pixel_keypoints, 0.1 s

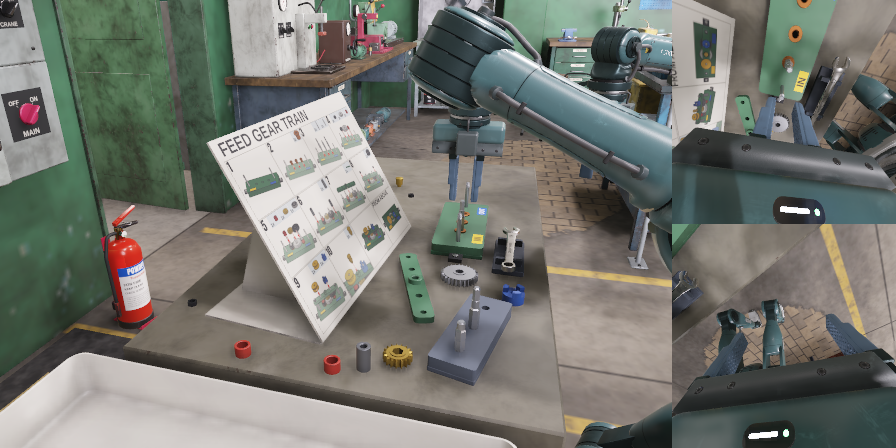R 484 -113 974, 2 92 39, 61 -32 72, 110. L 218 -53 888, 2 92 39, 96 10 -27, 24. Base. Camera 1274, -2 -92 -39

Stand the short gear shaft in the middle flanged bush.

R767311500 L631358442640470444612467444 B500500500
